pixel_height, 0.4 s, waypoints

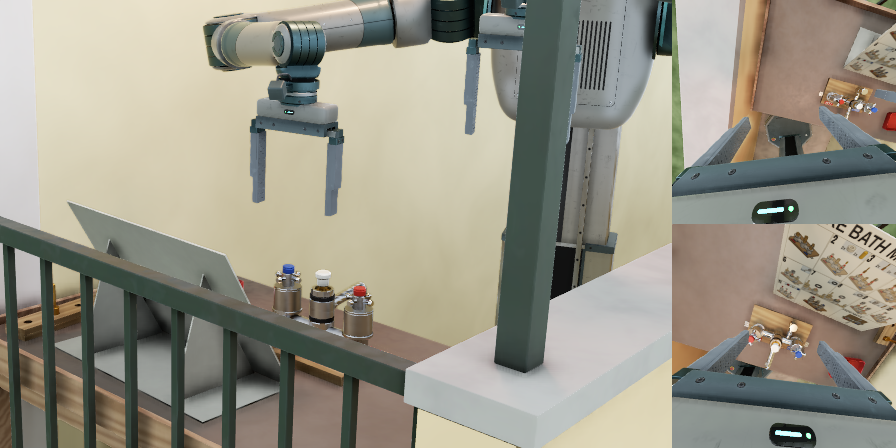R -52 411 1631, 0 100 0, -88 0 48, 128. L 279 252 1485, 0 100 0, -95 0 31, 128. Base. Camera 701, 1 26 96, 100 -4 0

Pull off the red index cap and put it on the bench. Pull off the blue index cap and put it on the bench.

R293200290500500500500 L516128450500500500500 B469514399
